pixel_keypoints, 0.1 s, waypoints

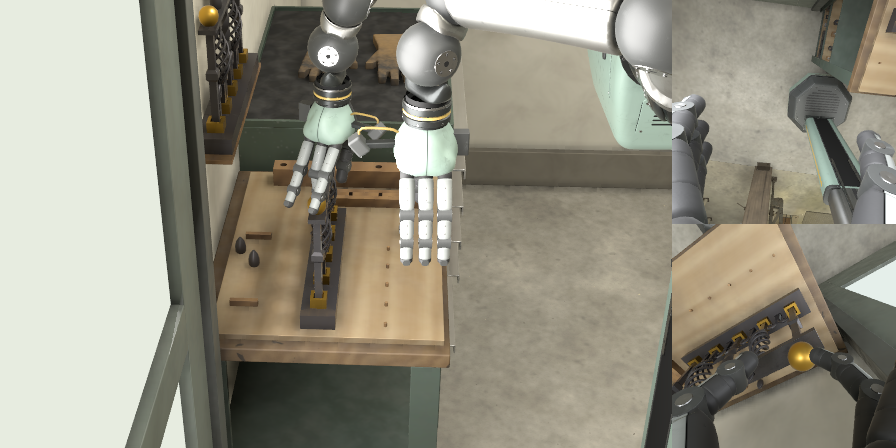R -6 -67 1811, -1 85 52, -48 45 -75, 45, tips 0 -32 145, 23 100 132, 0 30 147, -23 97 134. L 112 -3 1450, 1 85 52, 3 -52 85, 126, tips 0 76 145, 23 -74 147, 0 -74 147, -23 -74 147. Base. Camera 2025, -1 -85 -52

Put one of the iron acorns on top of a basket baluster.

R501335503512420504489447503t500500500i500502498m500501500r500504496 L588372500583454500587542500 B500500499
